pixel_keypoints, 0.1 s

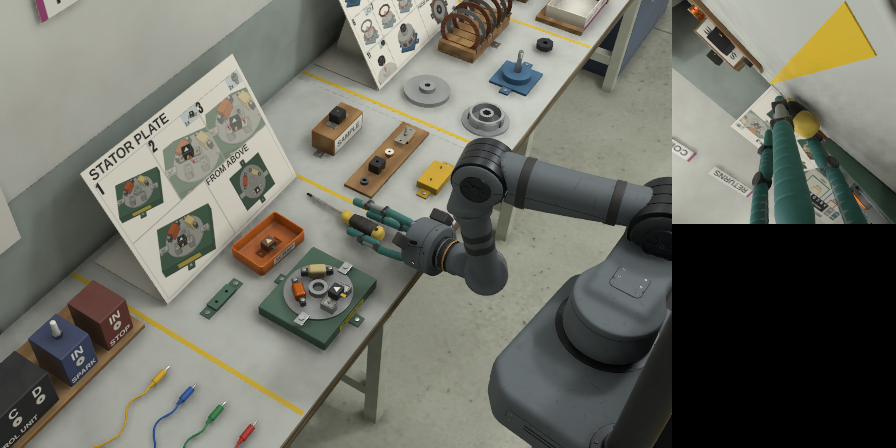R 53 -14 1694, -74 -34 58, 15 76 63, 56. Base. Camera 1274, 1 -68 -73

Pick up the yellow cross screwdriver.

R572524504523482511526505498
